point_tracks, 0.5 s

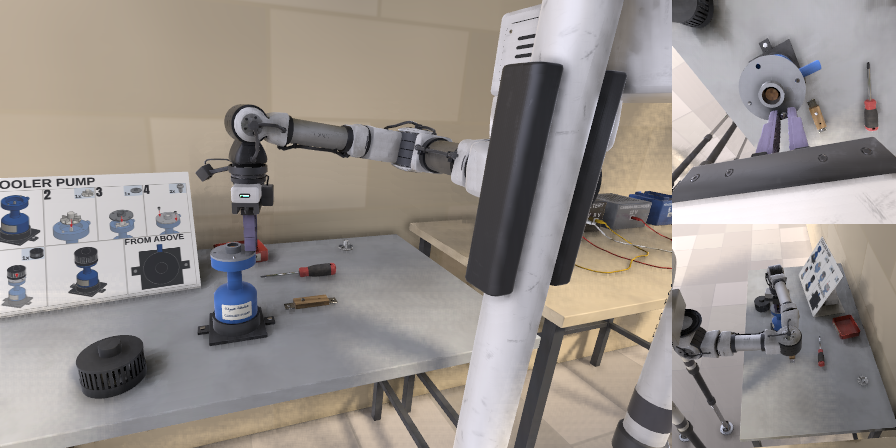R -165 36 712, -3 95 30, -10 -30 95, 12. Base. Camera 441, 4 -95 -31
0: (247.8, 180.6, 0.676)
1: (249.1, 244.4, 0.697)
2: (251.1, 238.6, 0.727)
base: (0.000, 0.000, 0.000)

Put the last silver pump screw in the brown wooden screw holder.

0: (248.0, 180.7, 0.676)
1: (241.8, 242.5, 0.705)
2: (258.2, 240.5, 0.719)
